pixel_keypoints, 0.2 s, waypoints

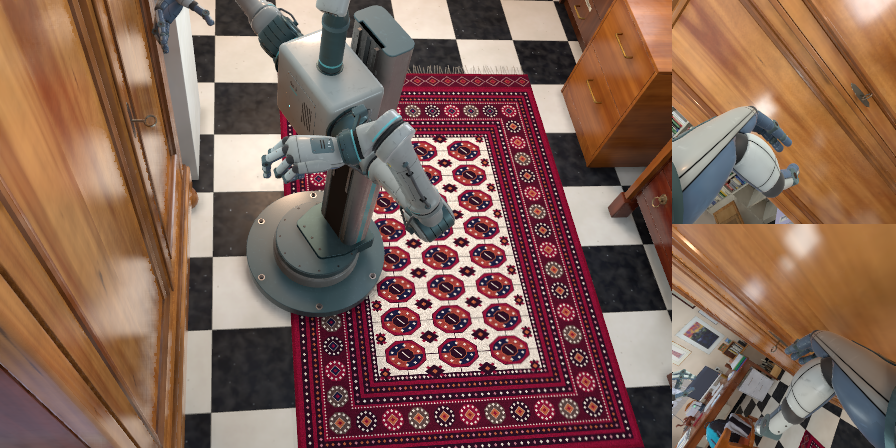R -334 -429 1437, 53 82 -22, -84 49 -21, 93, tips 15 -10 122, 21 103 119, 4 105 123, -13 105 119, -28 101 98. L -109 -96 1196, -61 48 63, 77 20 60, 27, tips 16 -26 120, 23 -68 122, 6 -68 121, -9 -31 77, -18 -32 69. Camera 2255, 10 -51 -86

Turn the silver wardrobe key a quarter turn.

R325154500 L470381503439434504416413503t500504502i501495501m500496502r500500501l500499502
